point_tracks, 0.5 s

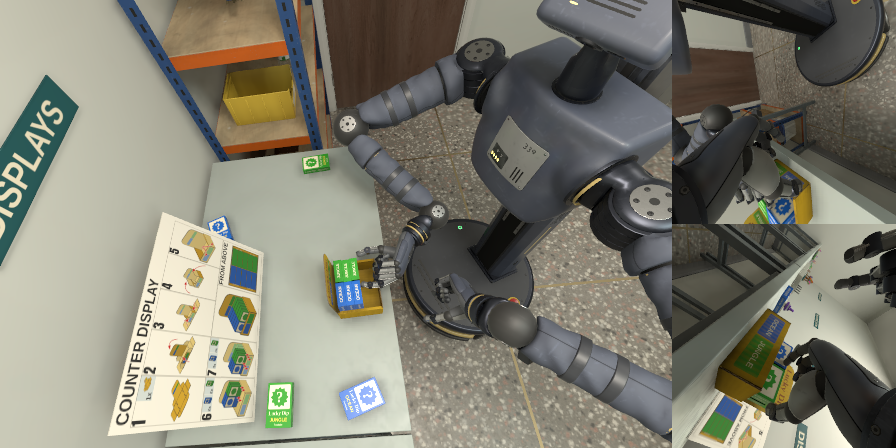R 69 110 788, -97 18 13, 10 86 -50, 43, tips 15 7 124, 15 87 125, 6 44 72, -10 41 63, -22 40 57. L 227 188 743, -62 36 69, -43 58 -69, 43, tips 15 -7 124, 15 -86 126, 6 -43 74, -10 -40 66, -22 -39 59. Base. Camera 829, -11 -49 -87
0: (411.7, 259.4, 0.772)
1: (361.0, 255.9, 0.803)
2: (364.6, 279.8, 0.772)
3: (0.015, 0.007, 0.124)
4: (0.015, 0.087, 0.125)
5: (0.006, 0.044, 0.072)
6: (-0.010, 0.041, 0.063)
7: (-0.022, 0.040, 0.057)
10: (480.9, 293.0, 0.659)
11: (429.4, 314.2, 0.721)
12: (435.4, 293.9, 0.764)
13: (0.015, -0.007, 0.124)
14: (0.015, -0.086, 0.126)
15: (0.006, -0.043, 0.074)
16: (-0.010, -0.040, 0.066)
17: (-0.022, -0.039, 0.059)
base: (0.000, 0.000, 0.000)

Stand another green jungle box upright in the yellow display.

0: (412.8, 251.0, 0.759)
1: (361.4, 247.6, 0.795)
2: (365.3, 273.4, 0.761)
3: (0.015, 0.004, 0.124)
4: (0.015, 0.091, 0.125)
5: (0.006, 0.044, 0.074)
6: (-0.010, 0.040, 0.065)
7: (-0.021, 0.039, 0.060)
10: (480.9, 293.0, 0.659)
11: (429.3, 314.2, 0.721)
12: (435.3, 293.9, 0.764)
14: (0.015, -0.087, 0.126)
17: (-0.021, -0.039, 0.059)
